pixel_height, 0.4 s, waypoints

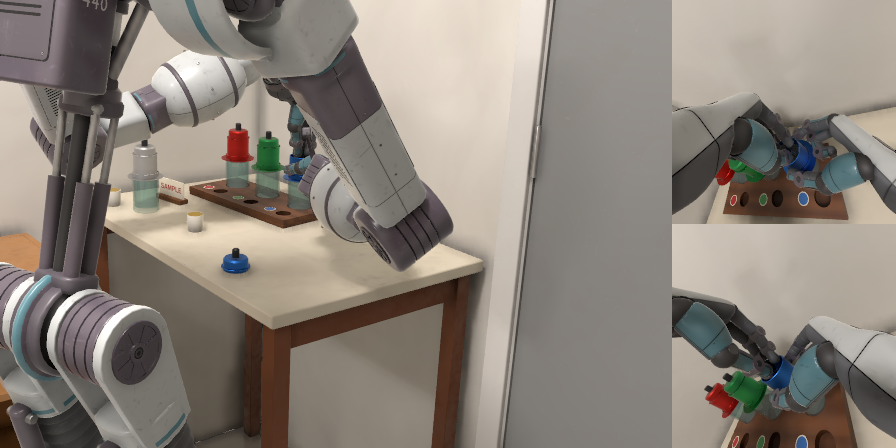R -54 468 1899, -61 25 75, 78 0 63, 30, tips 22 22 153, 23 89 155, 9 56 79. L -64 424 1899, -2 100 0, -46 -1 -89, 1, tips 21 -48 152, 34 -72 154, 9 -67 154. Base. Camera 581, 1 30 95, 100 -4 0

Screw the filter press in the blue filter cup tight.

R302167111500500500485t499514498i501486497m500499501 L299148155498593498499t501490497i498507498m500504498 B500500500
